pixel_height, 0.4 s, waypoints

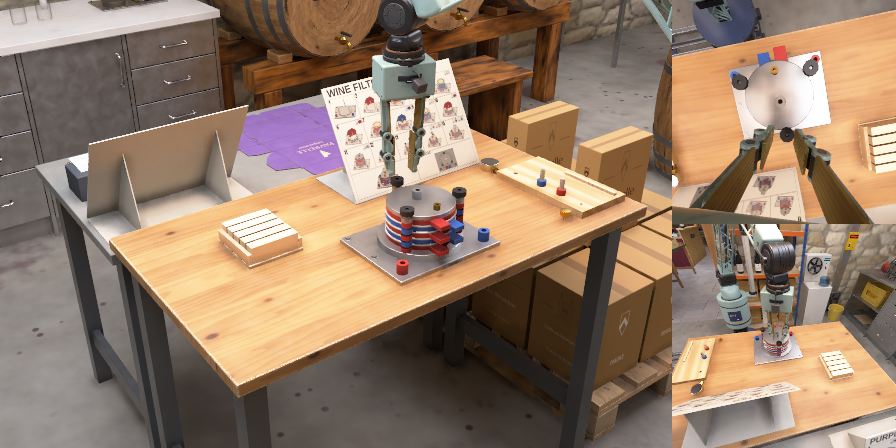R 133 739 1623, 0 100 0, -97 0 -26, 40. Camera 899, -1 48 88, 100 2 0

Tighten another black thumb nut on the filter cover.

R412163159500432500500
